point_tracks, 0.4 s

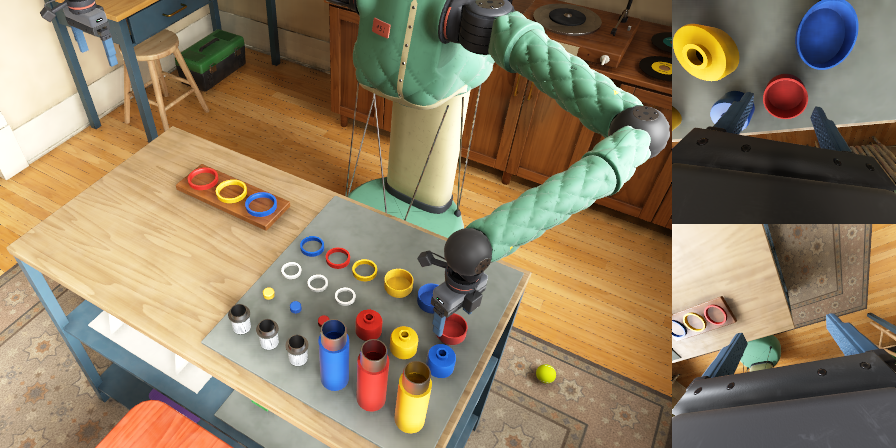R -613 -439 1508, 1 71 71, -80 -42 43, 110. L 247 199 1234, 1 71 71, 78 -44 43, 80. Base. Camera 1080, -1 -71 -71
0: (82.2, 7.6, 1.423)
1: (112.9, 60.3, 1.480)
2: (81.3, 45.4, 1.536)
10: (460.4, 281.2, 1.149)
11: (468.6, 305.5, 1.256)
12: (435.4, 329.9, 1.212)
base: (0.000, 0.000, 0.000)

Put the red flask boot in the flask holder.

0: (82.2, 7.7, 1.424)
1: (112.8, 60.4, 1.481)
2: (81.2, 45.5, 1.536)
10: (460.0, 282.7, 1.155)
11: (468.1, 306.8, 1.262)
12: (435.2, 331.1, 1.218)
